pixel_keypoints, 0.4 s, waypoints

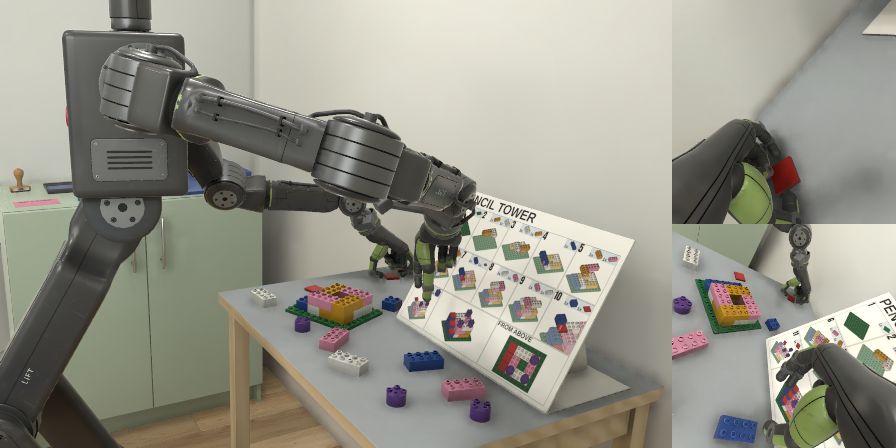R 156 110 1197, -3 97 26, 3 -26 97, 47, tips 15 16 124, 24 77 125, 7 78 125, -10 40 66, -22 39 60. L 135 134 1666, -2 97 25, -98 3 -21, 26, tips 16 -18 106, 17 -75 107, 6 -43 74, -10 -40 66, -21 -39 60. Base. Camera 549, 3 -97 -26

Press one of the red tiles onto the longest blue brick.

R592494500590602502586584498t500500500i500500500m500500500l500500500 L556509499546579500562579499t500496500i500505500m500500500r500500500l501501500 B500500500
